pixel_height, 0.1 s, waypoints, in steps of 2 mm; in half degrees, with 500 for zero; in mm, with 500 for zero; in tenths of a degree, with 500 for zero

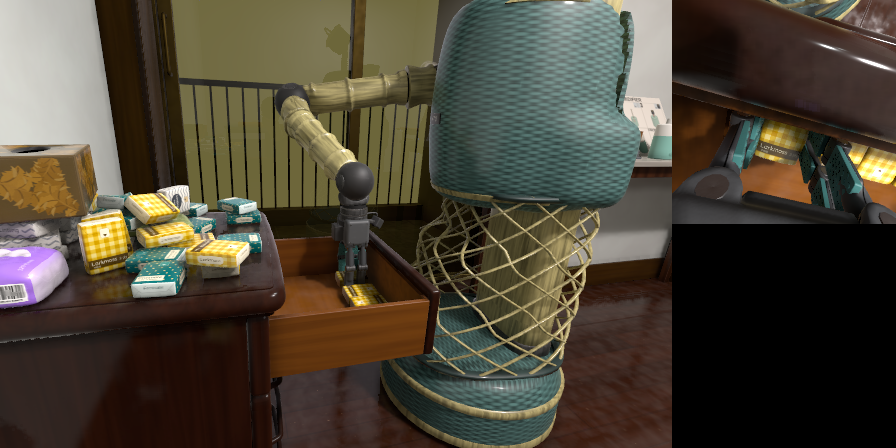R 49 361 766, 1 100 0, 26 0 -97, 48. Base. Camera 872, 1 29 96, 100 -3 0

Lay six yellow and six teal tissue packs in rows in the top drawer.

R350275253500500500511 B500500500
